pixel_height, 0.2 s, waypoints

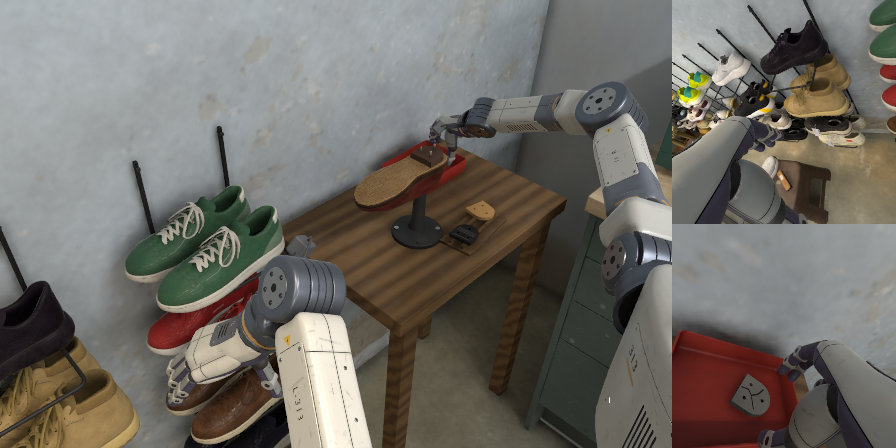R 264 835 1357, -9 97 22, -30 -23 92, 66, tips 15 6 124, 24 87 125, 6 87 126, -10 41 63, -22 39 59. L -141 650 489, 0 100 0, 99 0 -12, 96, tips 15 12 123, 21 -106 124, 4 -106 125, -13 -107 122, -28 -104 102. Base. Camera 917, -1 62 78, 100 1 0

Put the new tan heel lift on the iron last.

R467167084485485495501t501500500i500500500m500500500r500500503l500500500 L229385268 B500500501
